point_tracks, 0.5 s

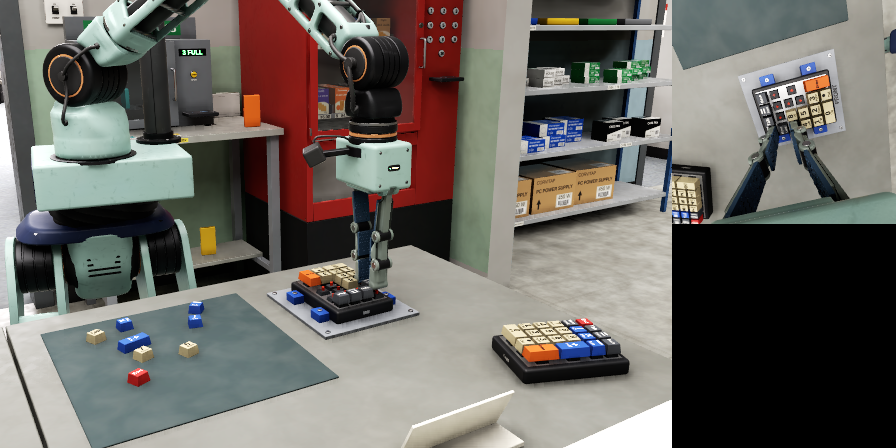R 49 64 952, 0 96 28, -53 -23 82, 22. Camera 385, 0 -96 -28
0: (371.3, 184.6, 0.919)
1: (378.8, 273.7, 0.935)
2: (361.6, 265.0, 0.970)

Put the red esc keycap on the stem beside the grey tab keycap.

0: (366.5, 174.0, 0.909)
1: (374.3, 264.2, 0.925)
2: (356.9, 255.8, 0.959)
